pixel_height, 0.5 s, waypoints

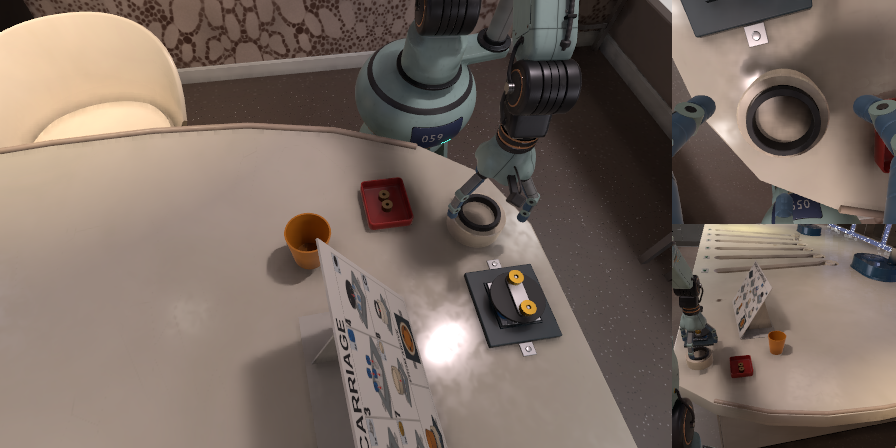R 281 632 461, 0 100 -1, -83 1 56, 126, tips 0 -71 147, 62 36 147, -61 35 146. Base. Camera 723, 0 84 54, 100 -1 0

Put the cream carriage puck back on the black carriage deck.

R476216029500500500498t500501500i499499500m501499500 B500500500
